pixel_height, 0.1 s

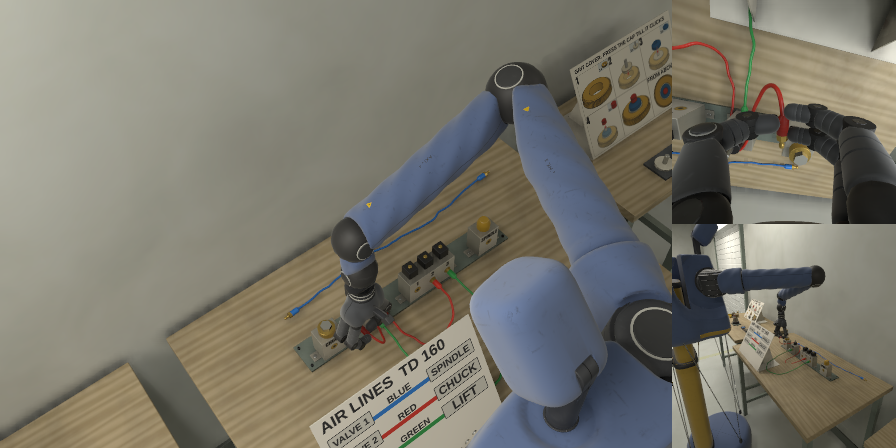R -63 1526 872, -1 100 0, -72 0 -69, 6, tips 0 -16 157, 15 9 161, -15 15 161. Base. Camera 1675, -7 78 62, 100 9 0

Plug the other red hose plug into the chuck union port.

R358346097500510499494t500509496i500491495m500491496 B500500500
